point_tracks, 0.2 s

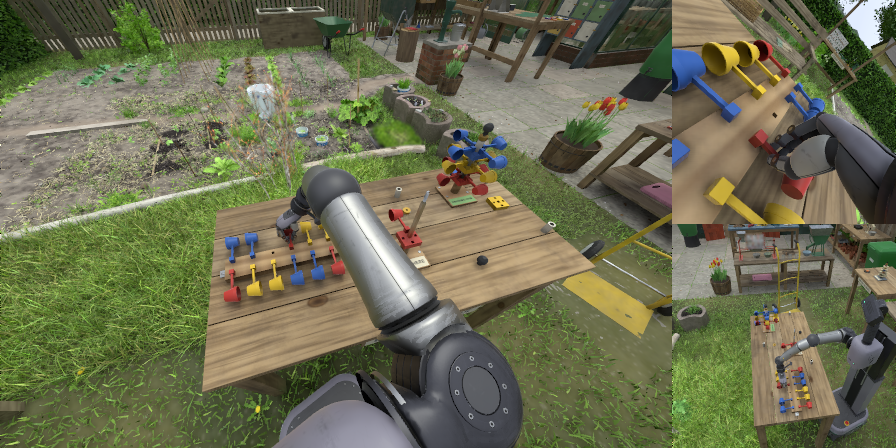R -154 48 751, 2 71 70, -96 20 -18, 1, tips 13 31 104, 20 46 106, 5 45 105, -8 34 52. Base. Head -33 50. Camera 645, 0 -64 -77
0: (282.5, 210.6, 0.666)
1: (292.2, 236.8, 0.752)
2: (285.8, 238.1, 0.749)
3: (0.013, 0.031, 0.104)
4: (0.020, 0.046, 0.106)
5: (0.005, 0.045, 0.105)
6: (-0.008, 0.034, 0.052)
base: (0.000, 0.000, 0.000)
head: (-0.576, 0.871)

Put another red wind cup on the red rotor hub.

0: (282.0, 208.3, 0.658)
1: (291.6, 235.0, 0.745)
2: (285.6, 236.2, 0.741)
3: (0.014, 0.045, 0.099)
4: (0.018, 0.037, 0.102)
5: (0.004, 0.038, 0.102)
6: (-0.008, 0.034, 0.051)
head: (-0.573, 0.871)
